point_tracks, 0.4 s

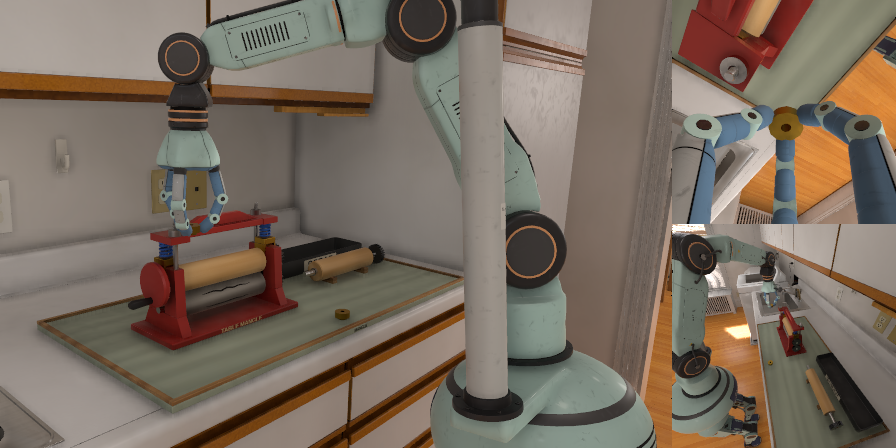R -231 1 914, -4 98 20, 81 15 -56, 23, tips 0 -19 145, 18 11 146, -16 10 146. Base. Camera 426, 4 -98 -21
0: (187.7, 147.3, 0.889)
1: (179.9, 221.6, 0.926)
2: (198.1, 225.6, 0.902)
3: (0.000, -0.019, 0.145)
4: (0.018, 0.011, 0.146)
5: (-0.016, 0.010, 0.146)
base: (0.000, 0.000, 0.000)

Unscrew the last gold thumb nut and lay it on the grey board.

0: (191.6, 178.8, 0.871)
1: (189.3, 253.8, 0.906)
2: (196.8, 257.9, 0.885)
3: (0.000, -0.007, 0.140)
4: (-0.001, 0.002, 0.136)
5: (0.001, 0.003, 0.138)
